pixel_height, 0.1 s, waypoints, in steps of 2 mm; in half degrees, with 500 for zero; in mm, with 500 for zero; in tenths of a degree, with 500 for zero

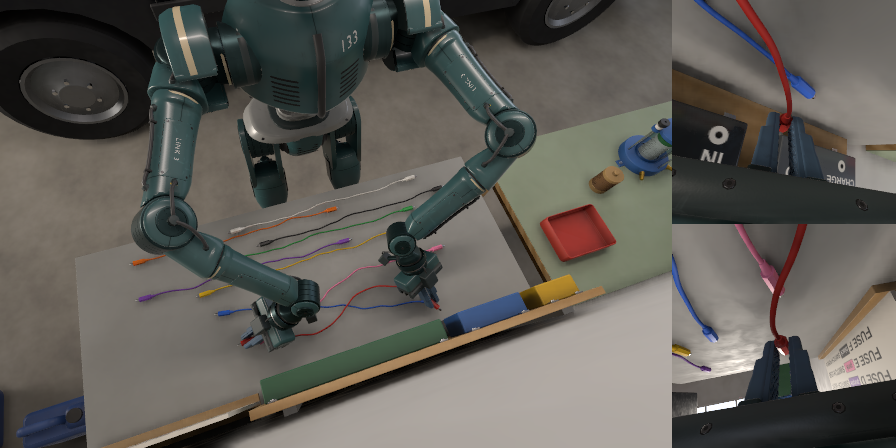R -154 897 85, -63 71 -32, 44 -3 -90, 11. L 288 905 183, 49 71 -51, 72 0 70, 11. Base. Camera 1760, 5 92 39, 100 -5 0

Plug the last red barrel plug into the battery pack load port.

R258335433500489499489 L433297430500503501489 B500500500
